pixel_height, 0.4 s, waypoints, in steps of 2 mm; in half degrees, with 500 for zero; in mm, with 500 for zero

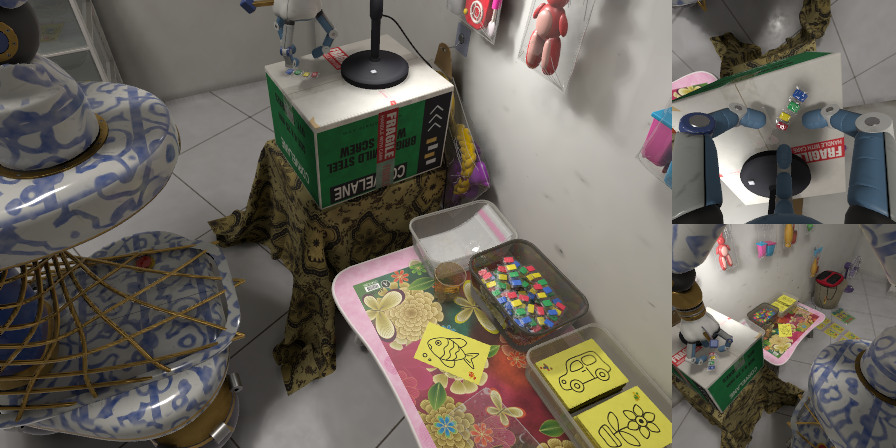R -84 472 913, -1 100 -1, 34 1 94, 44, tips 0 -30 133, 26 15 132, -26 15 132. Camera 1089, -2 72 69, 100 3 0

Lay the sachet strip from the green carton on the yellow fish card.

R304073287500500499501t500499500i500500500m500500500
